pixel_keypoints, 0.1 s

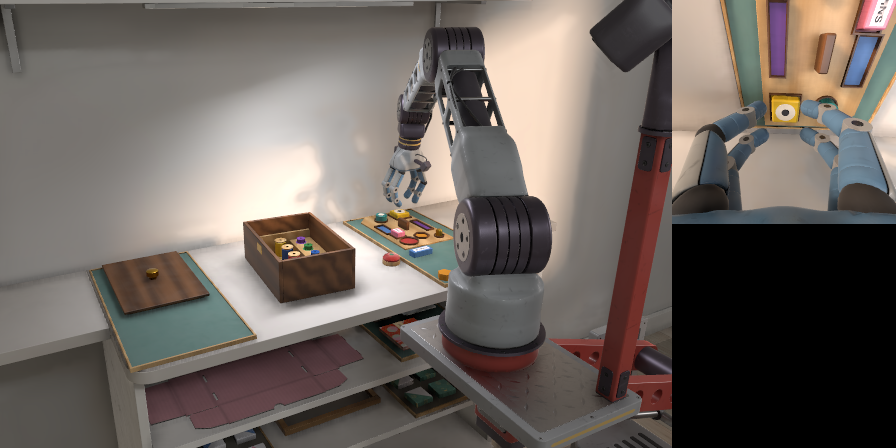R 185 -73 1706, -6 89 45, -85 20 -49, 37, tips 19 -26 147, 18 27 146, -18 27 147, -18 -27 147. Base. Camera 601, 0 -94 -35

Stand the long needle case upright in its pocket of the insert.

R581401477584461477570466477t500505500i500496500m500495500r500505500
